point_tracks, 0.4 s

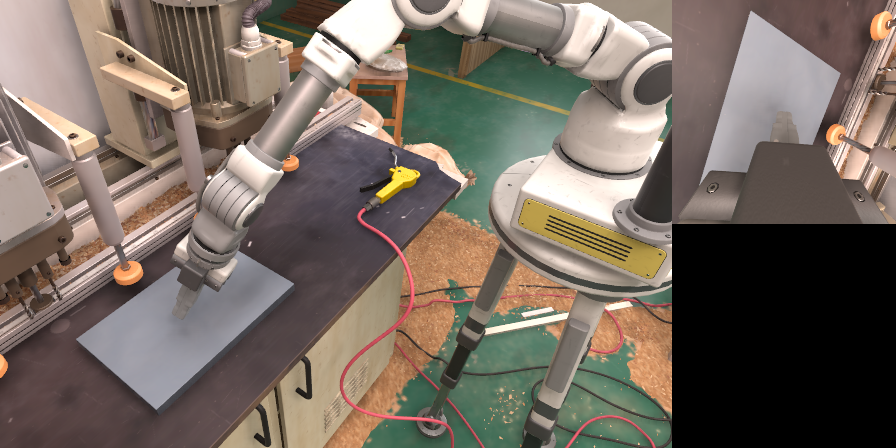R -242 134 799, -45 68 58, -85 -53 -3, 0. Camera 689, 0 -75 -66
0: (203.9, 259.5, 0.729)
1: (186.1, 311.8, 0.799)
2: (175.1, 305.1, 0.798)

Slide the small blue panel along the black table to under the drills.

0: (204.8, 271.4, 0.750)
1: (187.4, 321.4, 0.819)
2: (176.7, 314.8, 0.819)
